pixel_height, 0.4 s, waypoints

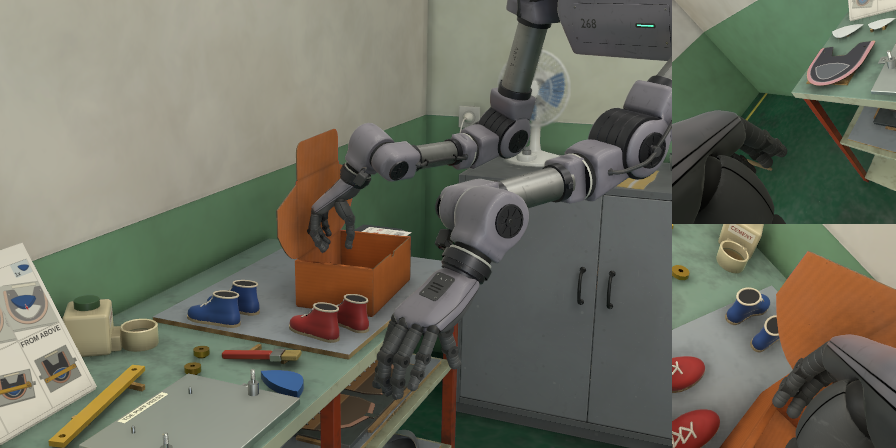R -6 524 1762, 15 99 -1, -96 15 25, 37, tips 15 21 125, 23 73 126, 5 73 125, -13 73 122, -34 74 110. L 104 489 1058, 0 100 0, 83 0 55, 96, tips 15 12 123, 26 -105 124, 5 -106 125, -16 -106 122, -40 -102 103. Base. Camera 686, 0 26 96, 100 1 0

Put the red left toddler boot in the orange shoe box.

R325257152495447500499t500500500i500500500m500499500r500500501l500499500 L419370197 B500500500
